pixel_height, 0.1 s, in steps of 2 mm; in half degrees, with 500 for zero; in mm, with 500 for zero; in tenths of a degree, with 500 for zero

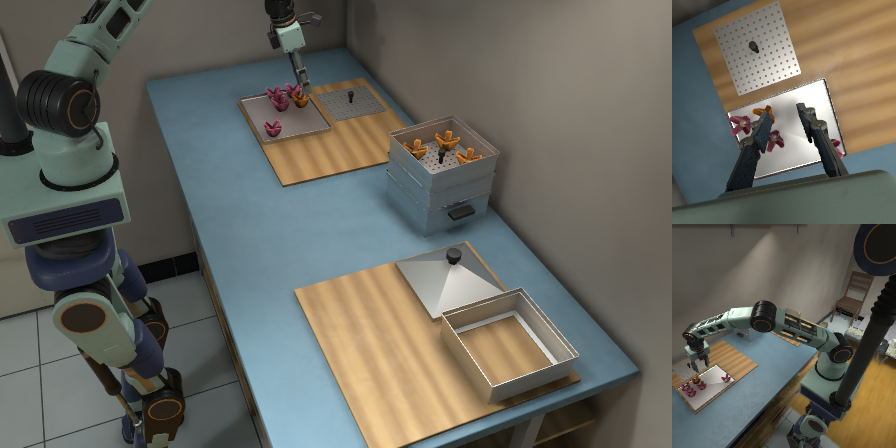R -87 855 1596, 23 97 7, 30 0 -95, 47. Base. Camera 1822, 0 65 76, 100 0 0

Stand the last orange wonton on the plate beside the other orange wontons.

R295082474501501499500 B500500500
